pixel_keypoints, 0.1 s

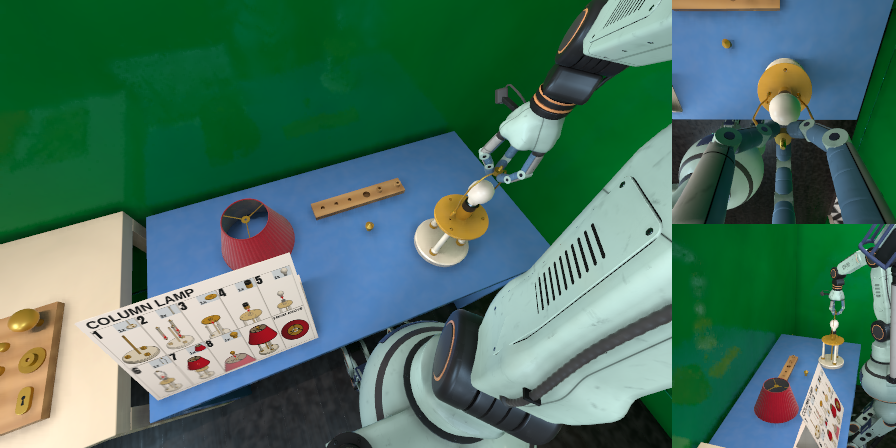R 342 -113 557, -1 50 87, 99 15 -8, 12, tips 0 -14 145, 11 6 145, -13 7 146. Base. Head -18 61. Camera 793, 0 -49 -87

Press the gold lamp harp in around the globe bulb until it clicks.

R697348500655417499665419501t500514493i484492491m519487487 B500500500 E501500
